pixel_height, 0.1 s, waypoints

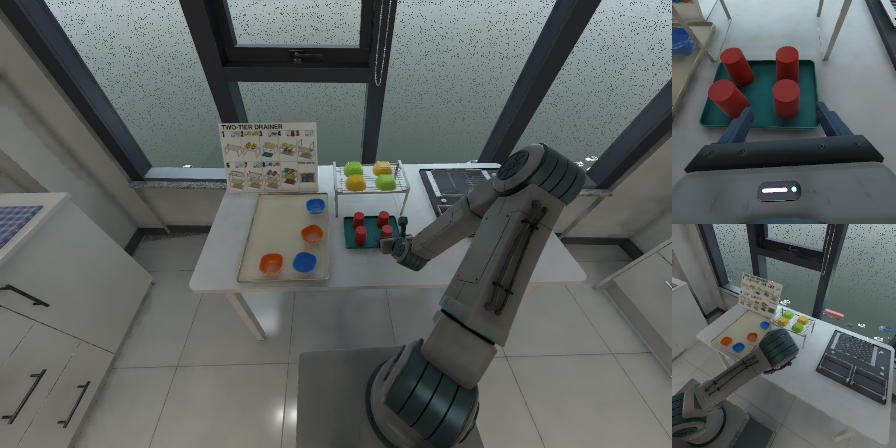R 194 729 579, -8 61 79, 99 -3 13, 90. Base. Camera 791, 0 75 66, 100 0 0

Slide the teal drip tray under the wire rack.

R380249036497498502500 B500500500
